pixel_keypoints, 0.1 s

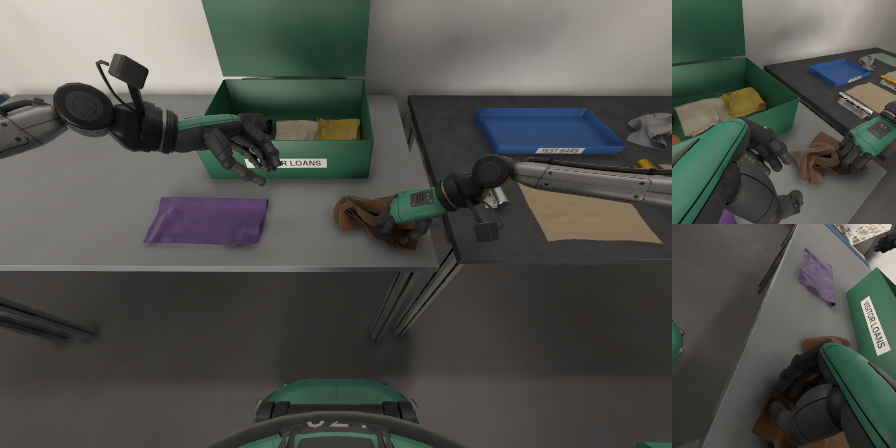R 136 33 549, -2 60 80, -99 -14 7, 12, tips 17 38 121, 21 63 124, 4 67 124, -13 65 122, -27 67 109. L -118 -91 431, 66 63 42, -37 75 -55, 30, tips 15 -25 124, 21 -69 125, 4 -69 125, -13 -70 121, -28 -72 109. Base. Head 0 46. Camera 475, 0 -59 -81

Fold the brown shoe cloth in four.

R577466500568523501556520500t500503500i500497500m500497500r500496500l500497500 L368332500421433497438403503t500501500i500500500r500499500l500500500 B500500500 E500499
